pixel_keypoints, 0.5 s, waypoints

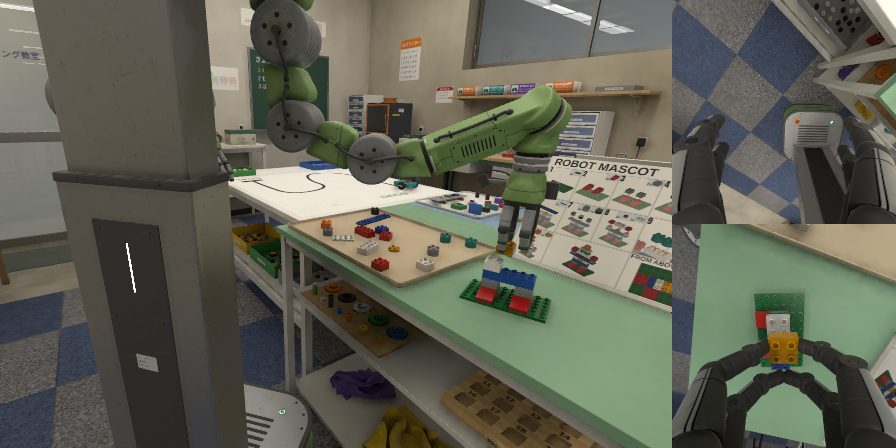R 359 43 710, -2 95 31, 59 -24 77, 25, tips 19 -21 146, 18 20 146, -18 5 141, -18 -6 141. L -428 -157 1190, -2 95 30, 96 9 -25, 126, tips 18 74 147, 18 -74 147, -18 -74 147, -18 74 147. Base. Camera 369, 1 -95 -30

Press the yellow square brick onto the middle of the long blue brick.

R696447482683539490686533474t500524489i500465483m500483490r500517491 L369375500 B500500500
